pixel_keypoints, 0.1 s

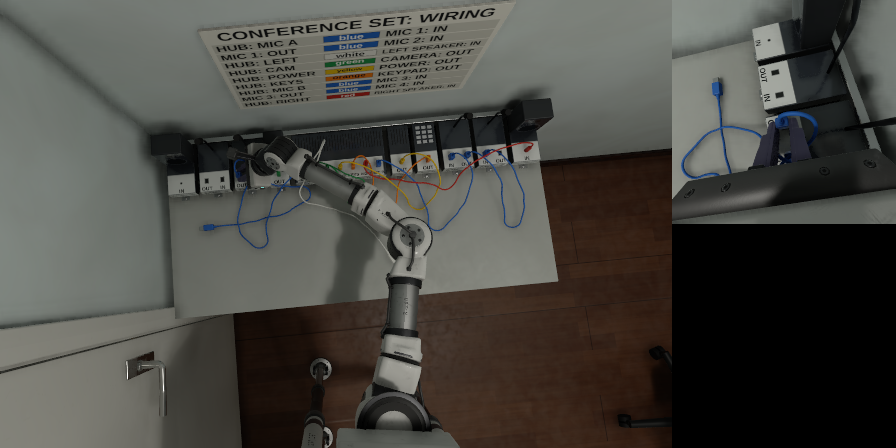R -258 -136 1278, -57 13 81, -10 -99 9, 15. Base. Camera 1319, 0 -13 -99

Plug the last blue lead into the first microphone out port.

R425410503406430503405420502 B500500500
